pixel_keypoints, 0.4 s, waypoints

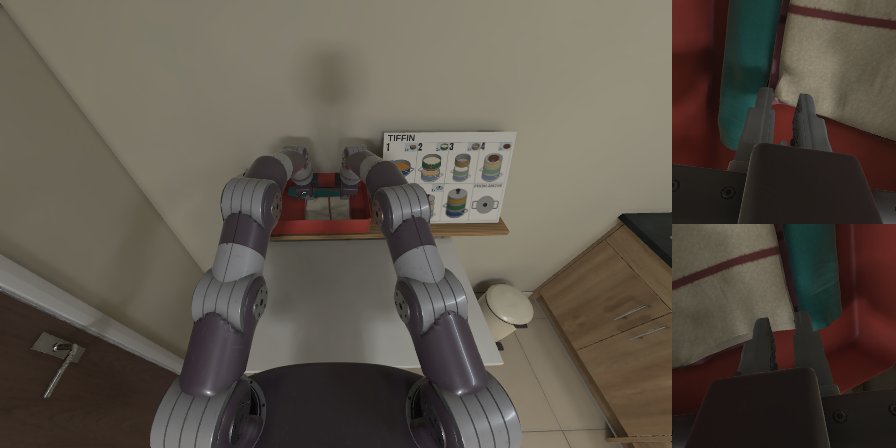R 30 -109 889, -11 31 94, 2 -95 32, 19. L -93 -107 887, 8 32 94, 2 95 -32, 19. Base. Head 0 48. Camera 1010, 0 -67 -75

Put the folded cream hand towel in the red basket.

R514418416508457423509438429 L463419415471458423471437429 B500500500
